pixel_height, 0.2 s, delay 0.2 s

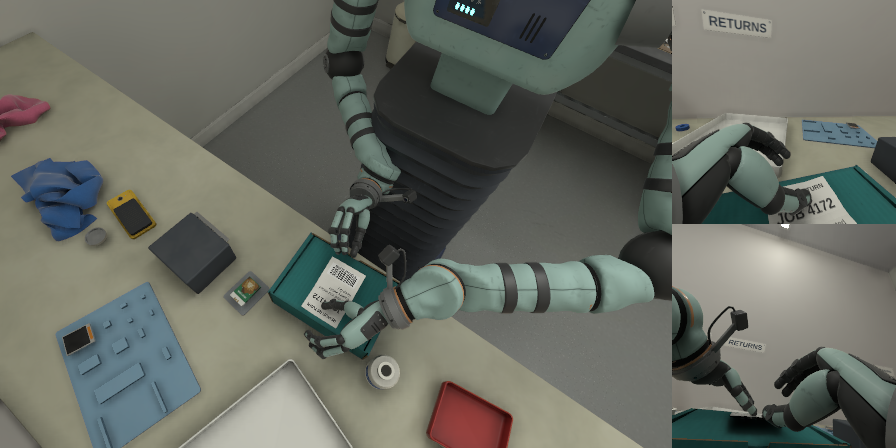R 52 528 230, -12 33 -94, -61 -77 -19, 22, tips 13 22 105, 17 56 106, 3 56 105. L 4 553 110, -72 63 28, 44 11 89, 42, tips 14 -12 105, 18 -67 105, 3 -67 105. Base. Camera 638, 5 88 47, 100 -6 0

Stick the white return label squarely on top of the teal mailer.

R348248110500500500501t499499500i500500500m500500500 L320321077498500499506t479506496i500500500m500500500 B500500500
